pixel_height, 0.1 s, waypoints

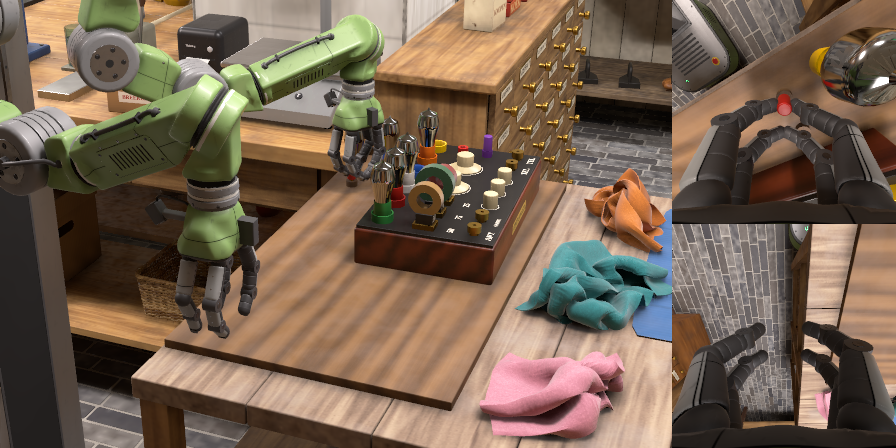R -143 653 1125, 0 100 0, 37 0 93, 40, tips 18 -28 146, 18 28 146, -18 28 146, -18 -28 146. L 39 771 1860, 0 100 0, 78 0 62, 9, tips 19 12 145, 18 -12 145, -18 -4 145, -18 5 145. Base. Camera 821, 0 43 90, 100 0 0

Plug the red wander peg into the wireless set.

R219312169500500500501t500500500i500500500m500500500r500500500 L357160070500500501491t500463475i500549460m500547455r500453456 B500499500
